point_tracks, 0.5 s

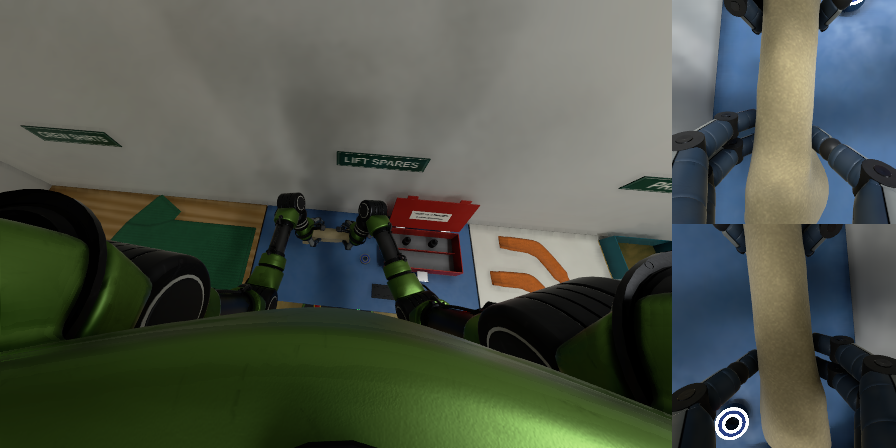R 39 49 953, -35 11 93, 10 -98 15, 37, tips 0 -26 145, 12 29 147, -12 27 147. L -70 39 956, 40 18 90, -10 98 -15, 36, tips 0 26 145, 12 -29 147, -12 -25 146. Base. Camera 1014, 0 -39 -92
0: (356.5, 232.6, 0.841)
1: (343.6, 241.2, 0.948)
2: (344.9, 227.8, 0.957)
3: (0.000, -0.026, 0.145)
4: (0.012, 0.029, 0.147)
5: (-0.012, 0.027, 0.147)
10: (303.8, 227.7, 0.848)
11: (317.7, 238.6, 0.952)
12: (319.2, 225.7, 0.960)
13: (0.000, 0.026, 0.145)
14: (0.012, -0.029, 0.147)
15: (-0.012, -0.025, 0.146)
base: (0.000, 0.000, 0.000)

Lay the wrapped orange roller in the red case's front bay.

0: (356.4, 232.6, 0.840)
1: (343.6, 239.4, 0.949)
2: (344.6, 229.5, 0.955)
3: (0.000, -0.009, 0.139)
4: (0.012, 0.014, 0.143)
5: (-0.012, 0.013, 0.143)
10: (303.6, 227.7, 0.847)
11: (317.8, 237.0, 0.952)
12: (318.9, 227.4, 0.958)
13: (0.000, 0.011, 0.140)
14: (0.012, -0.014, 0.143)
15: (-0.012, -0.014, 0.143)
base: (-0.001, -0.020, 0.000)
